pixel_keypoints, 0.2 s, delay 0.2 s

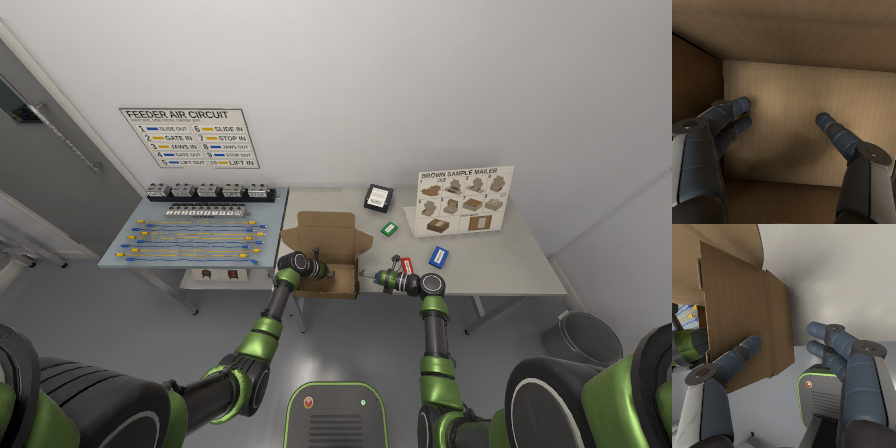R 126 193 900, -43 10 90, 86 34 38, 49, tips 0 -34 145, 12 33 146, -12 33 146. L -74 206 999, -2 32 95, 100 7 0, 71, tips 0 45 146, 12 -44 147, -12 -44 147. Base. Head 0 52. Camera 1736, 0 -62 -79

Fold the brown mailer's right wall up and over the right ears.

R528577535506564543526570536t500499500i500500500m500500500 L479570510493578509468574508t500506500i500500500m500495501 B500500500 E500500
